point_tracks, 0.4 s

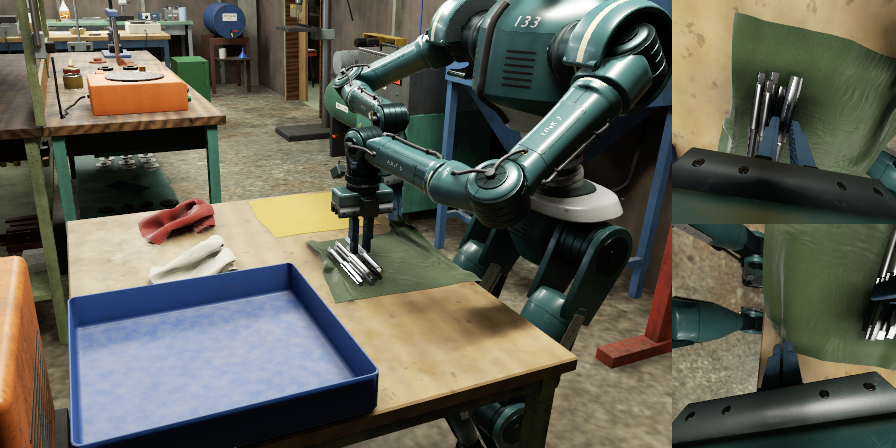R 128 -19 1325, 6 97 22, -72 20 -66, 2. L 48 44 1206, -3 93 37, 94 -11 34, 15. Base. Camera 518, 2 -93 -37
0: (391.8, 159.2, 1.298)
1: (397.2, 213.2, 1.332)
2: (390.6, 215.1, 1.318)
10: (361.8, 187.8, 1.162)
11: (367.4, 244.4, 1.212)
12: (351.0, 246.5, 1.200)
base: (0.000, 0.000, 0.000)

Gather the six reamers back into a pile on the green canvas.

0: (391.8, 159.2, 1.298)
1: (397.0, 213.3, 1.332)
2: (390.9, 215.0, 1.318)
10: (361.7, 189.1, 1.163)
11: (366.5, 245.7, 1.212)
12: (351.9, 247.6, 1.202)
